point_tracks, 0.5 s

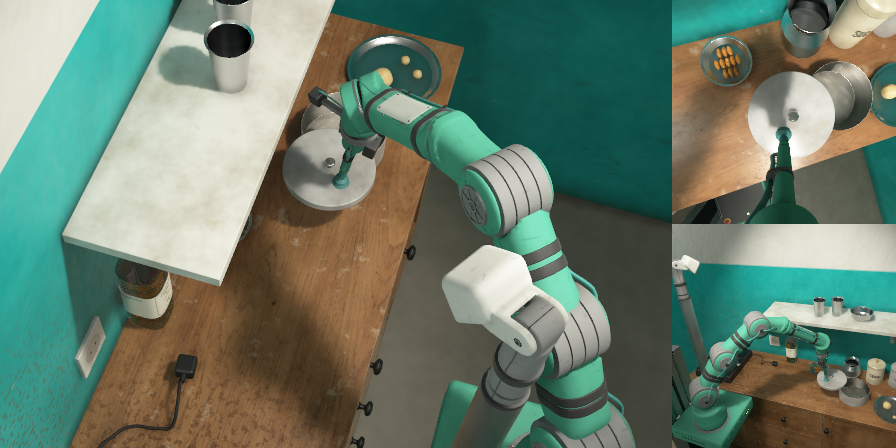R 8 -81 1898, -15 38 91, 41 -82 40, 0. Camera 1704, 5 -51 -86
0: (349.0, 152.6, 1.789)
1: (337.0, 184.6, 1.894)
2: (341.2, 176.2, 1.903)

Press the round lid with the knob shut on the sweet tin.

0: (360.0, 109.3, 1.851)
1: (348.4, 141.6, 1.958)
2: (353.6, 134.1, 1.965)
